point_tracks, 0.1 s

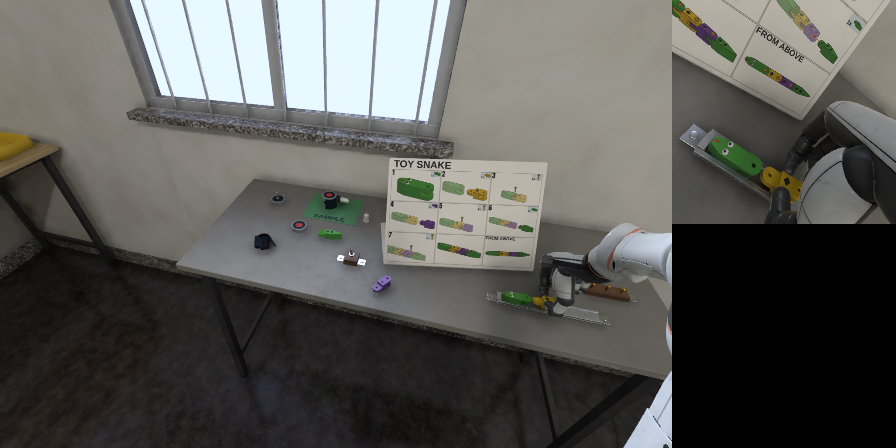R 527 200 805, -1 86 52, 27 -50 82, 6, tips 25 46 154, 25 83 156, 9 64 89, -15 61 80, -31 59 72. Base. Camera 678, 0 -78 -63
0: (563.0, 265.0, 0.743)
1: (546.4, 306.4, 0.795)
2: (543.6, 299.0, 0.816)
3: (0.025, 0.046, 0.154)
4: (0.025, 0.083, 0.156)
5: (0.009, 0.064, 0.089)
6: (-0.015, 0.061, 0.080)
7: (-0.031, 0.059, 0.072)
base: (0.000, 0.000, 0.000)

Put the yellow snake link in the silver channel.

0: (563.9, 266.9, 0.737)
1: (545.5, 305.2, 0.799)
2: (543.6, 299.3, 0.814)
3: (0.025, 0.053, 0.151)
4: (0.027, 0.076, 0.153)
6: (-0.015, 0.061, 0.079)
7: (-0.030, 0.059, 0.072)
